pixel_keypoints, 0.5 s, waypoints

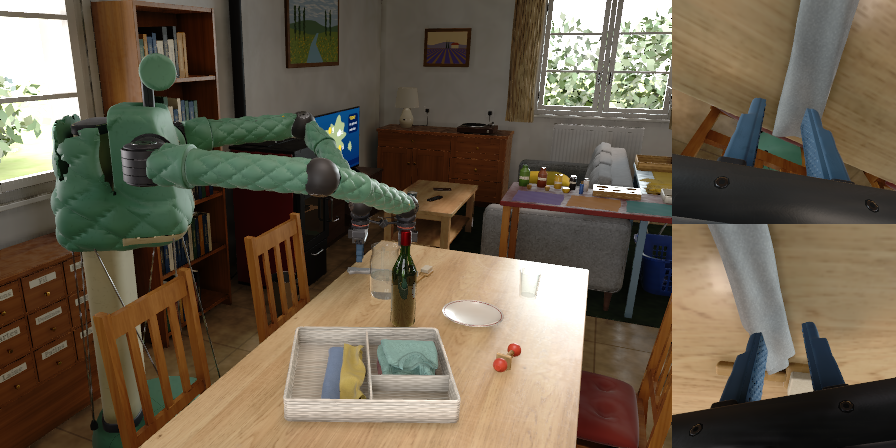R 257 135 2103, 0 96 29, 17 -29 94, 32. L 91 126 2130, 0 96 29, -17 29 -94, 32. Base. Camera 811, 0 -95 -30

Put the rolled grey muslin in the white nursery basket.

R567521506566571502566563507 L523518506522566504524559504 B500500500
